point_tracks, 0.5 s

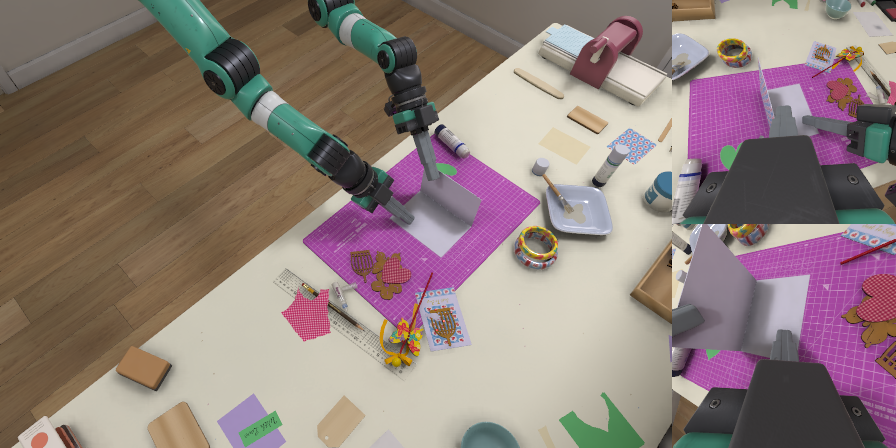R 152 -13 1026, 68 47 57, -55 83 -2, 0. L 197 -102 981, 32 93 18, -83 37 -42, 0. Base. Camera 869, 0 -55 -83
0: (370.5, 188.2, 0.958)
1: (408.8, 212.8, 1.026)
2: (403.7, 220.6, 1.026)
10: (414.4, 115.9, 0.959)
11: (427.8, 174.5, 0.976)
12: (435.1, 171.4, 0.985)
base: (0.000, 0.000, 0.000)

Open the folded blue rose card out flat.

0: (370.0, 188.3, 0.959)
1: (408.2, 212.9, 1.028)
2: (402.9, 220.8, 1.028)
10: (440.2, 107.6, 1.020)
11: (452.2, 162.7, 1.042)
12: (457.8, 159.7, 1.053)
